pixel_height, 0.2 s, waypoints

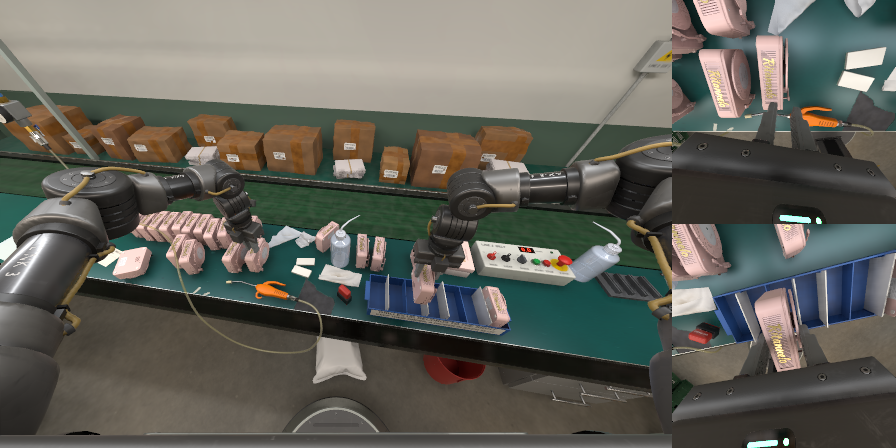R 260 560 345, 0 100 0, 99 0 -15, 41. L -289 612 480, 0 100 1, 93 0 -38, 20. Base. Head 0 46. Camera 746, 0 72 70, 100 0 0

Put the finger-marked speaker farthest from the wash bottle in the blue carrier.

R422280144500500500494 L251247135500500500500 B500500499
